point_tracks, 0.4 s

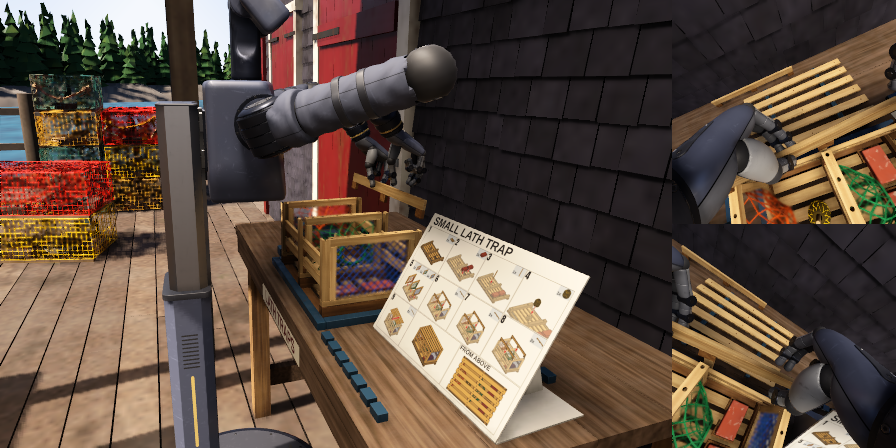R 169 -110 1258, -9 94 31, 94 -2 34, 30, tips 15 24 125, 24 69 125, 7 69 125, -10 40 66, -22 39 60. L 116 -115 1415, -9 99 -6, -90 -11 -43, 4, tips 15 -36 124, 24 -55 125, 6 -55 125, -10 -43 56, -22 -42 51. Base. Camera 545, 2 -96 -27
0: (408.2, 132.1, 1.220)
1: (392.8, 179.5, 1.250)
2: (410.5, 179.6, 1.266)
3: (0.015, 0.024, 0.125)
4: (0.024, 0.069, 0.125)
5: (0.007, 0.069, 0.125)
6: (-0.010, 0.040, 0.066)
7: (-0.022, 0.039, 0.060)
10: (379.1, 141.2, 1.423)
11: (371.9, 182.0, 1.410)
12: (379.1, 183.2, 1.420)
13: (0.015, -0.036, 0.124)
14: (0.024, -0.055, 0.125)
15: (0.006, -0.055, 0.125)
16: (-0.010, -0.043, 0.056)
17: (-0.022, -0.042, 0.051)
base: (0.000, 0.000, 0.000)

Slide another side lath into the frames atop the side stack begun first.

0: (408.0, 136.8, 1.223)
1: (394.5, 184.0, 1.254)
2: (408.5, 184.1, 1.268)
3: (0.015, 0.031, 0.124)
4: (0.023, 0.067, 0.125)
5: (0.007, 0.067, 0.125)
6: (-0.010, 0.041, 0.066)
7: (-0.021, 0.039, 0.059)
10: (376.1, 145.2, 1.424)
11: (371.8, 186.6, 1.415)
12: (378.1, 187.1, 1.423)
13: (0.017, -0.054, 0.117)
14: (0.021, -0.044, 0.121)
15: (0.005, -0.046, 0.121)
16: (-0.010, -0.042, 0.056)
17: (-0.021, -0.041, 0.051)
base: (0.000, 0.000, -0.001)
